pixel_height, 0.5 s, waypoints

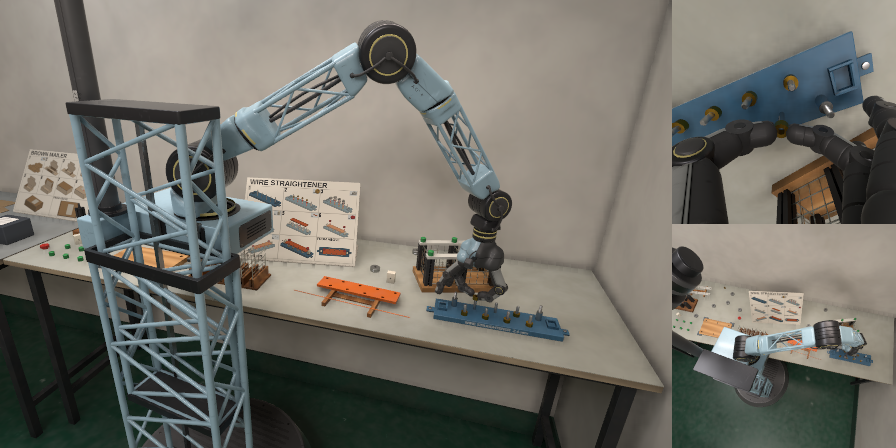R 403 594 995, 1 100 0, -75 0 67, 9, tips 0 -20 158, 30 95 176, 0 13 160, -30 94 177. Base. Camera 653, 1 36 93, 100 -2 0

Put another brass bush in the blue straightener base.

R472304029500500500491t500505497i500500500m500493496r500500500 B500500501
